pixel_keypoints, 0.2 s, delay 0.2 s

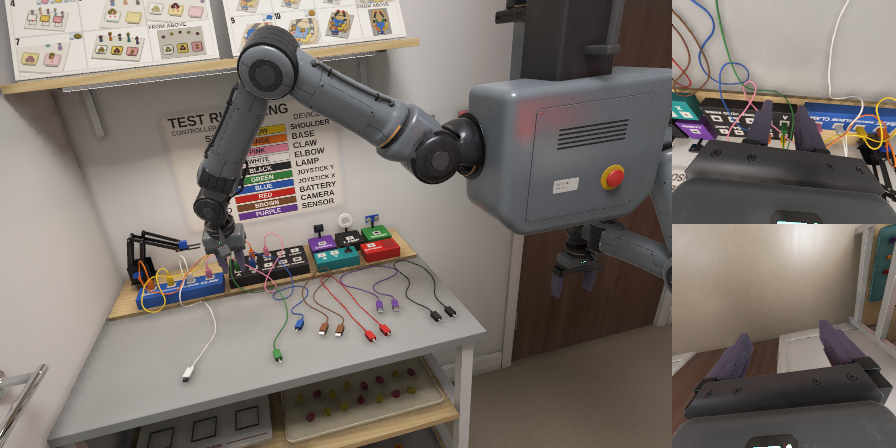R 704 195 1191, 10 90 41, -98 17 -13, 94. L -266 109 1037, 7 76 65, -99 13 -5, 33. Base. Camera 1431, -10 -90 -41

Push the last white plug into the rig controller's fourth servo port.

R739543500 L370532462372599436393595433 B500500500
